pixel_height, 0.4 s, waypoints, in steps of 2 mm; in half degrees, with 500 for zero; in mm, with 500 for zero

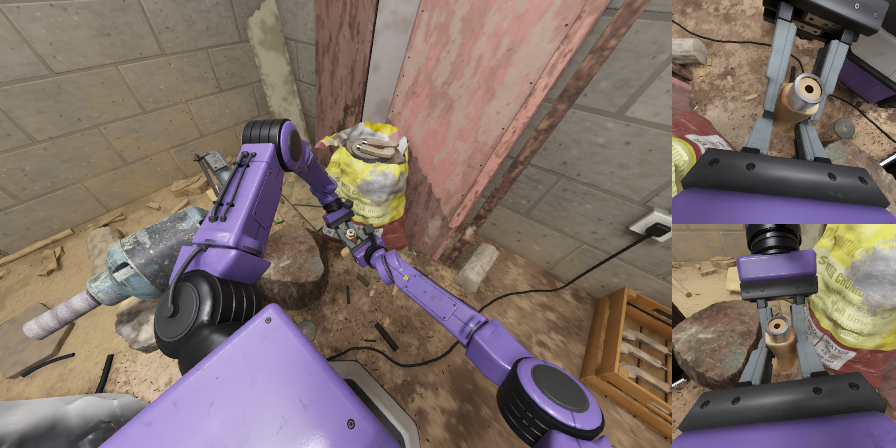R 57 606 462, -42 45 79, 81 -22 55, 36. L 50 636 481, 44 75 -49, -81 10 -58, 32. Camera 981, 0 75 66, 100 0 0

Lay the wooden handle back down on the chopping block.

R353238189501500499525 L349239173501500501468
